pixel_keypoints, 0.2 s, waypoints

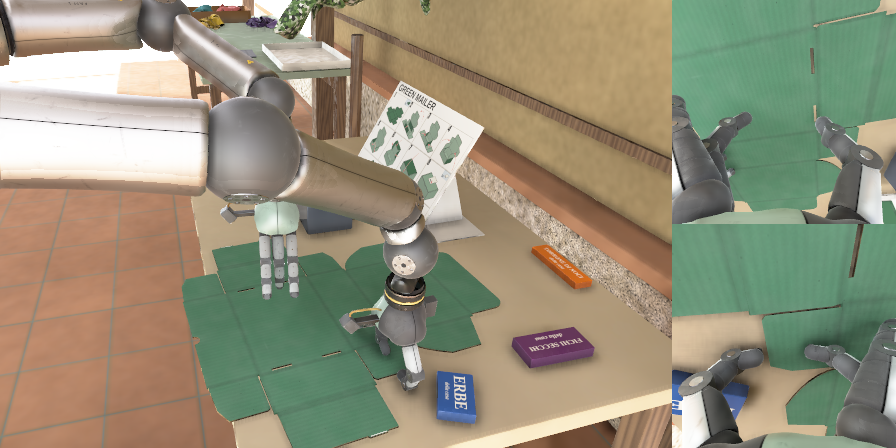R 93 232 913, -5 83 55, -37 -53 76, 42, tips 0 -31 126, 23 102 130, 0 29 130, -23 102 130. L -107 79 1041, -2 89 46, -13 -46 88, 75, tips 0 47 145, 23 -103 129, 0 -45 147, -23 -103 129. Base. Camera 631, 1 -88 -47

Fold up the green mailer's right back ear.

R563635504564738503546694507t500499504i500501499m500500500r500501499 L443488507440553508451595507t500500500i500499499m500499500r500499499 B500500500
